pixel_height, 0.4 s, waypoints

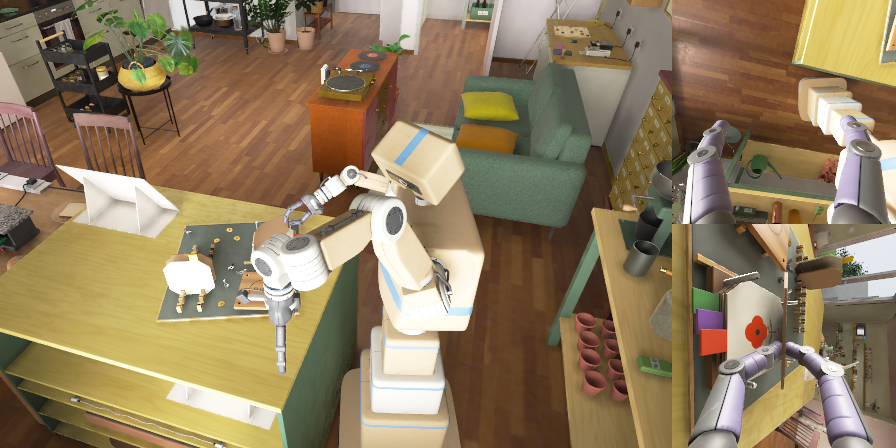R -207 1119 1406, -81 44 -38, -47 -88 -2, 0, tips 0 -8 146, 0 7 146. L -117 798 606, 0 100 0, 4 0 100, 126, tips 0 75 146, 0 -74 147. Base. Camera 1241, -1 63 78, 100 1 0

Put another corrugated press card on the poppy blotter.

R290228080500500500500t500506497i500489495 L286337443500500500500 B500500500
